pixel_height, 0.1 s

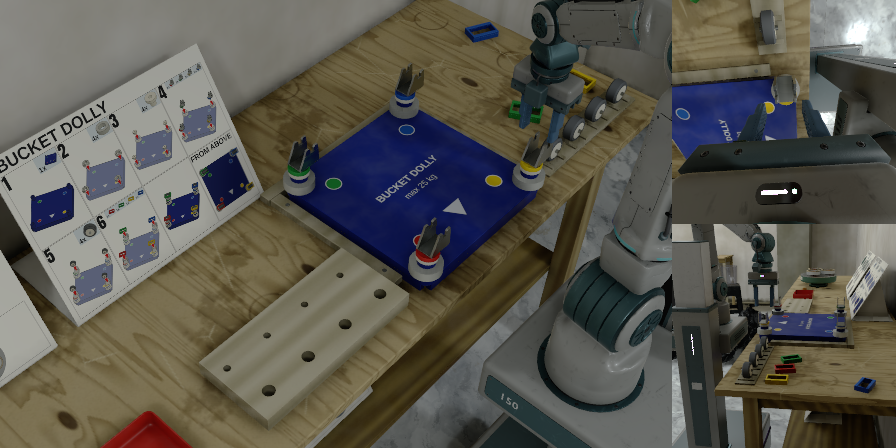R 364 1044 1239, 2 100 1, 74 -1 -67, 47. Base. Camera 1200, 1 72 69, 100 -1 0

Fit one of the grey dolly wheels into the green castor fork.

R538127156 B495500501
